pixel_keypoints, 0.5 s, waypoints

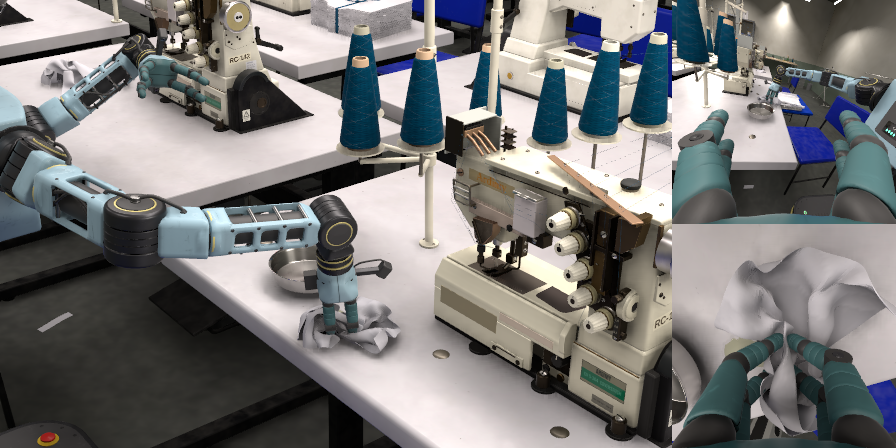R 8 171 1754, 7 79 61, 10 60 -79, 0, tips 19 -6 132, 19 10 132, -19 6 130, -19 -11 132. L -340 -285 2158, 45 45 -77, -87 0 -50, 112, tips 19 66 131, 19 -66 131, -19 -66 131, -19 66 131. Camera 1691, -1 -90 -43

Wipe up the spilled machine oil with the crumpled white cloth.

R496545536497616536498631535t500528483i500462473m500466476r500538474 L321267500308292500368298500
